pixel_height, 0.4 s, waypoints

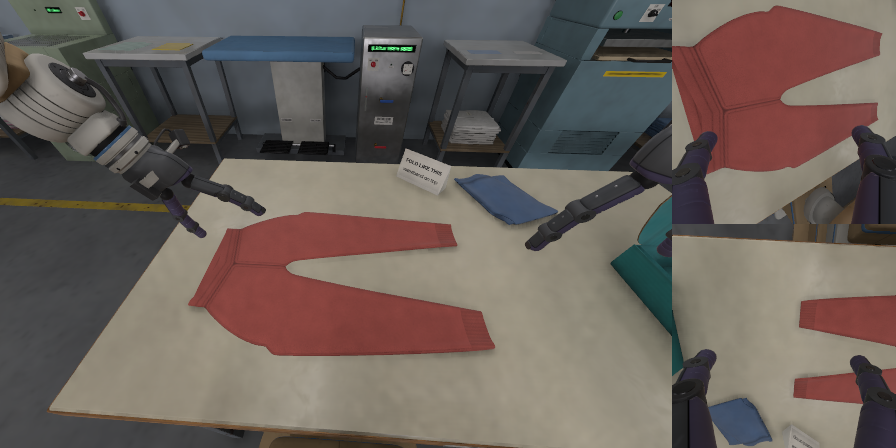R 308 221 186, 0 100 0, -100 0 6, 126, tips 0 -74 146, 0 74 147. L -189 303 305, 52 85 6, 85 -51 -13, 126, tips 0 75 146, 0 -74 147. Base. Camera 453, 0 71 70, 100 0 0

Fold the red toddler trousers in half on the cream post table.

R604243232500500500500t500500500i500500500 L177209164508491555500 B500500500
